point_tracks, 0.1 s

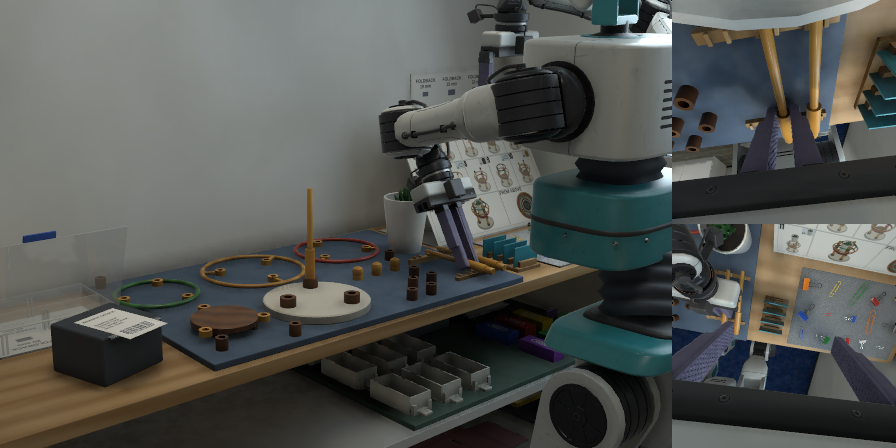R 348 -224 1891, 0 97 25, 74 -16 65, 128. L 257 74 1815, 31 93 -17, 78 -15 61, 16. Base. Camera 552, 0 -97 -25
0: (508.7, 53.5, 1.861)
1: (482.6, 116.4, 1.843)
2: (527.6, 110.2, 1.939)
10: (445.9, 203.5, 1.836)
11: (472.7, 259.0, 1.826)
12: (459.9, 262.2, 1.804)
base: (0.000, 0.000, 0.000)

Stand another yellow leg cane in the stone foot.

10: (445.8, 197.2, 1.831)
11: (469.8, 253.4, 1.817)
12: (462.5, 255.2, 1.805)
